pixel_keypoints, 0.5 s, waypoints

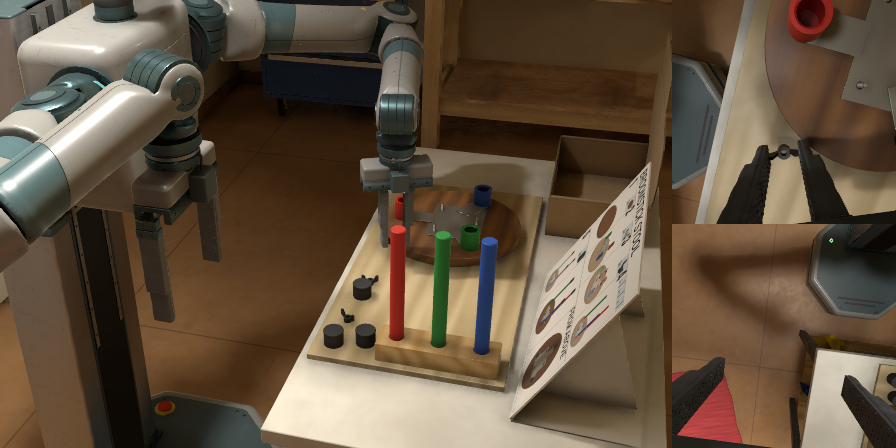R -184 70 1120, 2 87 50, 30 -48 82, 128. L 114 28 1721, 2 87 50, 99 -8 10, 31. Base. Camera 944, -2 -87 -50

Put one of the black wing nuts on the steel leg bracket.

R343456500 L578419512578497515574504509 B500500500
